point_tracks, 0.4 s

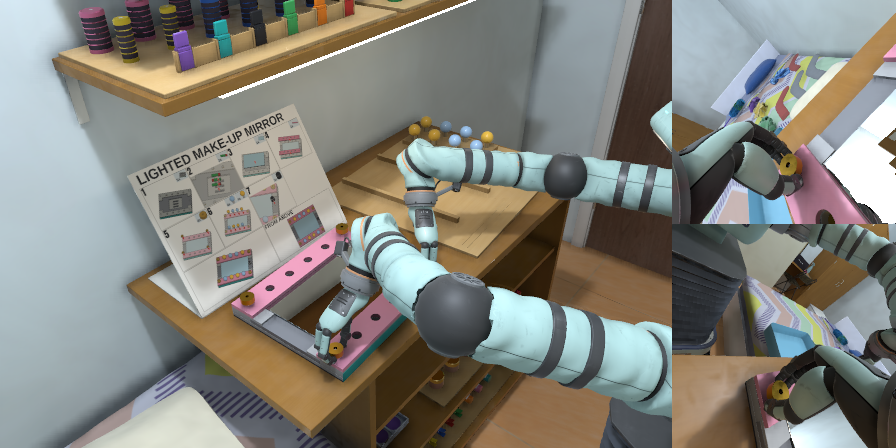R 181 79 1132, 5 83 56, -5 56 -83, 23, tips 13 21 104, 18 56 105, 3 58 105. L 0 209 955, 5 83 56, 65 -45 61, 23, tips 13 -22 104, 17 -58 105, 3 -58 105. Base. Camera 754, -5 -83 -56
0: (428.6, 211.8, 1.065)
1: (425.1, 256.0, 1.150)
2: (426.9, 269.4, 1.114)
3: (0.013, 0.021, 0.104)
4: (0.018, 0.056, 0.105)
5: (0.003, 0.058, 0.105)
10: (331.5, 293.3, 0.888)
11: (343.5, 340.3, 0.968)
12: (326.7, 355.4, 0.942)
13: (0.013, -0.022, 0.104)
14: (0.017, -0.058, 0.105)
15: (0.003, -0.058, 0.105)
base: (0.000, 0.000, 0.000)

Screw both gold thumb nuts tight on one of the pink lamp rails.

0: (428.9, 212.2, 1.064)
1: (429.9, 259.5, 1.140)
2: (422.7, 266.3, 1.123)
3: (0.013, 0.031, 0.102)
4: (0.017, 0.049, 0.103)
5: (0.003, 0.055, 0.104)
10: (331.1, 293.2, 0.888)
11: (342.6, 346.0, 0.957)
12: (327.2, 349.5, 0.953)
13: (0.014, -0.034, 0.101)
14: (0.017, -0.050, 0.103)
15: (0.003, -0.055, 0.104)
